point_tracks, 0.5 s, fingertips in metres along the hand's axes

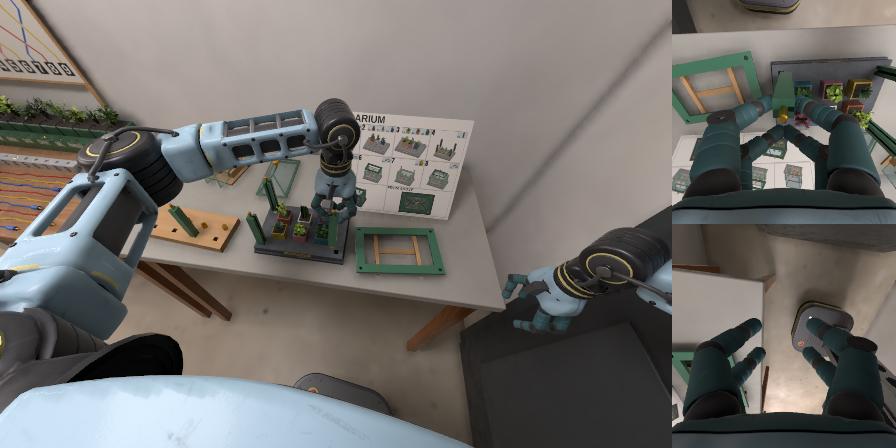R 391 177 510, 0 59 80, -2 80 -59, 46, tips 19 -31 131, 19 31 131, -19 30 131, -19 -30 131. L -2 -28 577, -1 61 80, -98 -16 11, 13, tips 19 14 129, 19 -15 130, -19 -5 127, -19 5 127. Base. Head 15 53. Camera 635, 0 -60 -80
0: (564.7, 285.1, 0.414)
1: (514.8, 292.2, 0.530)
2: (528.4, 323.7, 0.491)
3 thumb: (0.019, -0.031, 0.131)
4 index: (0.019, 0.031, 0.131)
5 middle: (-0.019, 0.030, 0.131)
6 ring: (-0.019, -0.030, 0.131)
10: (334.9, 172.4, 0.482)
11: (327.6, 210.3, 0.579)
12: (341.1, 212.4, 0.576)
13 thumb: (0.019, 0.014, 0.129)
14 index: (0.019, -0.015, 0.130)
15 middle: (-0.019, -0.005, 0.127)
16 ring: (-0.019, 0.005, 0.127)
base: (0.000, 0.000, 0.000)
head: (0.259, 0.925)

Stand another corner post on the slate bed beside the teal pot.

0: (564.7, 285.3, 0.413)
1: (514.7, 292.4, 0.529)
2: (528.2, 323.8, 0.490)
10: (339.2, 178.7, 0.497)
11: (334.3, 214.8, 0.594)
12: (342.4, 215.8, 0.592)
13 thumb: (0.019, -0.011, 0.116)
14 index: (0.019, 0.024, 0.103)
15 middle: (-0.019, 0.023, 0.107)
16 ring: (-0.019, -0.023, 0.106)
